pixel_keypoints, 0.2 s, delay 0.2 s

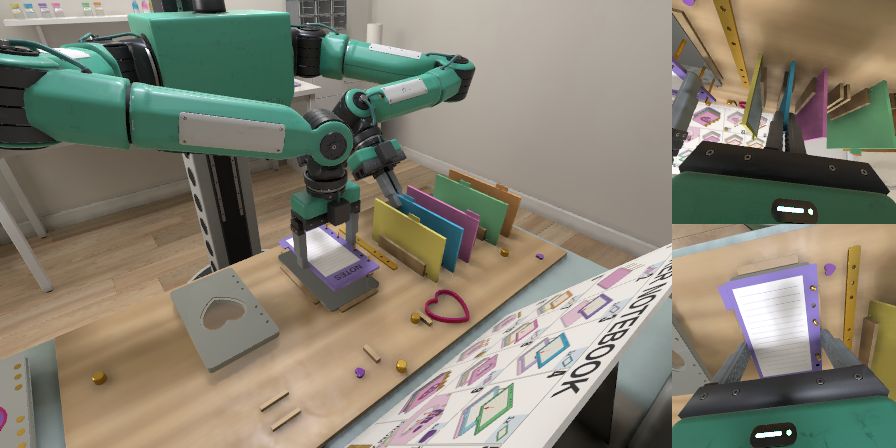R -15 46 644, 1 84 54, 80 -33 50, 96. L 125 -46 720, 44 89 -9, 79 -34 51, 4. Base. Camera 449, 0 -84 -55

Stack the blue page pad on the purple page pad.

R489470526467571529513538519 L534388500564463498557467502 B500500500
